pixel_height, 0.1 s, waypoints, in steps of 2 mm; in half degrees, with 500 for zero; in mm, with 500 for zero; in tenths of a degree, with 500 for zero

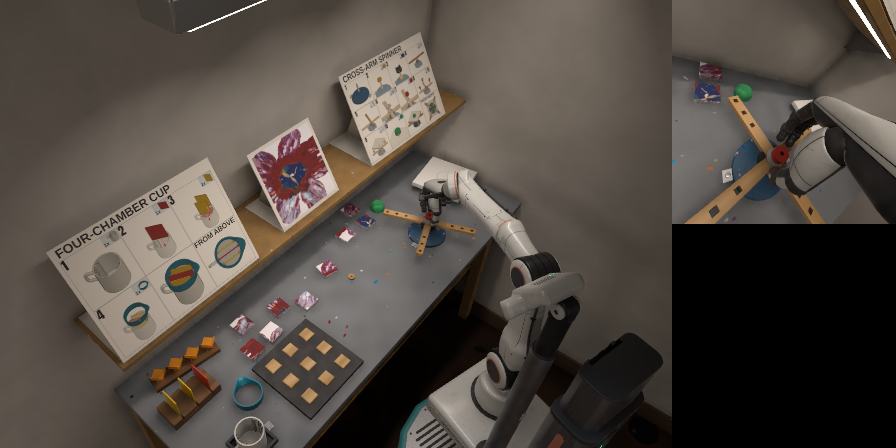R 345 1302 1380, -1 100 2, -14 -2 99, 50, tips 21 30 176, 34 102 178, 9 103 178, -14 58 89, -31 56 83. Base. Camera 2202, 0 70 71, 100 0 0

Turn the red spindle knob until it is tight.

R424211450500486500501t500500500i500500500m500500500r500500503l501500501 B500500500
